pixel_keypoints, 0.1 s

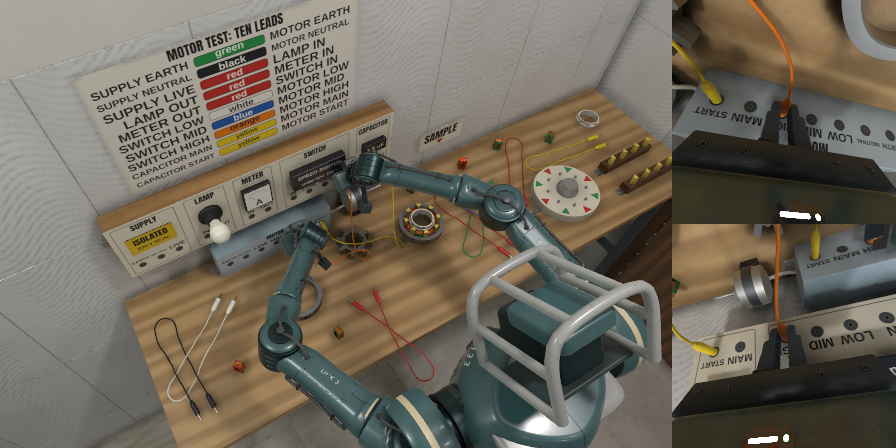R 21 -114 1400, -26 6 96, -88 40 -26, 11. L -113 42 1457, -27 5 96, -87 42 -27, 12. Base. Camera 1288, -1 -56 -83

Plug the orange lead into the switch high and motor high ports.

R519422503508428502502433504 L465516503453521504460515502 B500500500
